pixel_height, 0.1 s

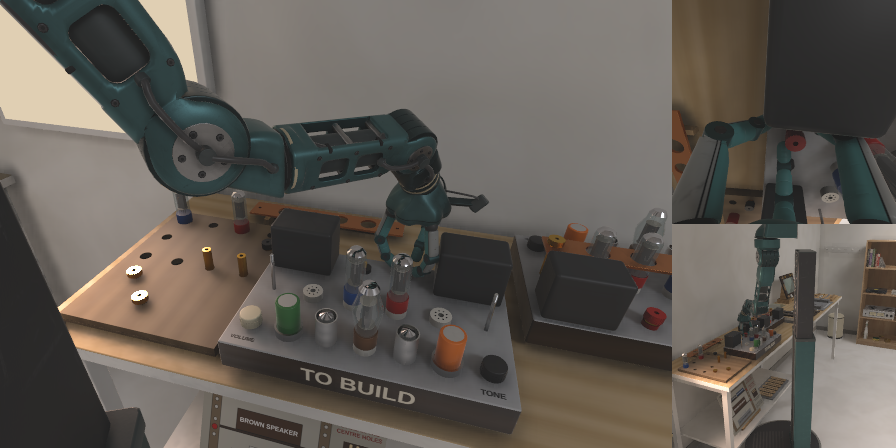R 136 409 552, 0 100 0, -61 1 -79, 31, tips 0 -23 152, 20 12 152, -23 13 153. Base. Camera 497, 1 52 85, 100 -2 0

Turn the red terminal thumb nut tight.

R401260087500500500498t500501500i499500499m503498498 B500500500
